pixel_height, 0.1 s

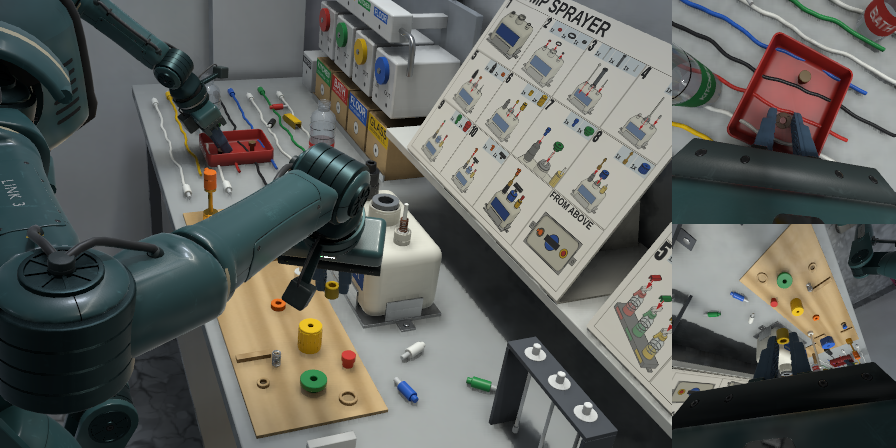R 31 500 723, 7 87 49, -99 1 13, 16. L -193 673 1451, 41 87 27, 54 0 -84, 21. Base. Camera 689, 4 50 86, 100 -7 0

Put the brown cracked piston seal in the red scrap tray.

R332281188500500500495 L222145016500500500519
